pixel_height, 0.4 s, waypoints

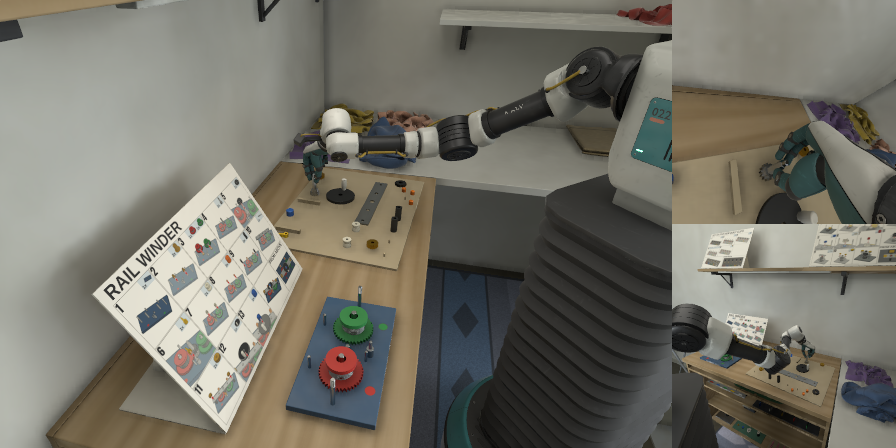R -63 577 1157, 0 100 0, -51 0 86, 11, tips 16 35 123, 23 62 125, 6 61 124, -10 40 64, -22 39 58. Base. Camera 642, 0 54 84, 100 0 0

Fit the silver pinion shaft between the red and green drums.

R314176066500500500489t500507498i500496499m500496499r500500495l501501496 B500500500
